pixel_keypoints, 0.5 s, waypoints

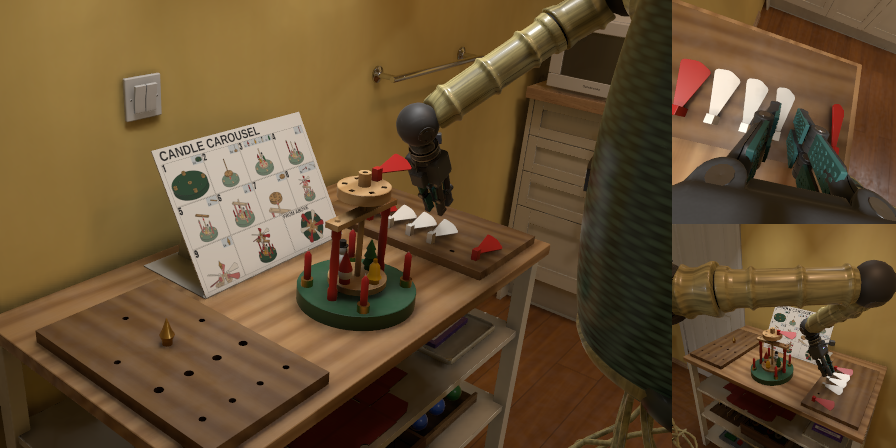R 227 -52 1679, 27 64 72, 77 30 -56, 20. Base. Camera 752, 6 -91 -41

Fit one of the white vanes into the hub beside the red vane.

R589429508591480508606488508 B500500500
